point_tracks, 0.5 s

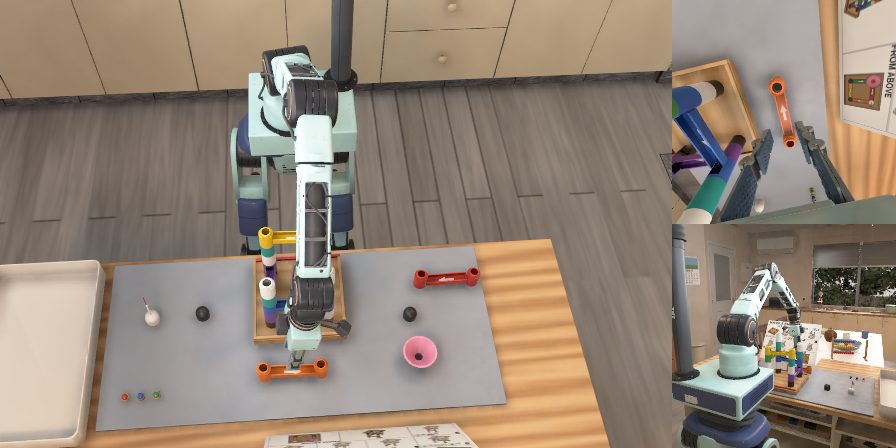R -95 280 1511, -19 55 82, 12 84 -53, 41. Base. Camera 1541, 1 -55 -83
0: (299.3, 328.5, 1.413)
1: (290.0, 338.9, 1.527)
2: (292.5, 365.1, 1.495)
base: (0.000, 0.000, 0.000)

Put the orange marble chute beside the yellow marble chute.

0: (299.4, 337.3, 1.443)
1: (291.1, 346.9, 1.558)
2: (292.2, 372.8, 1.524)
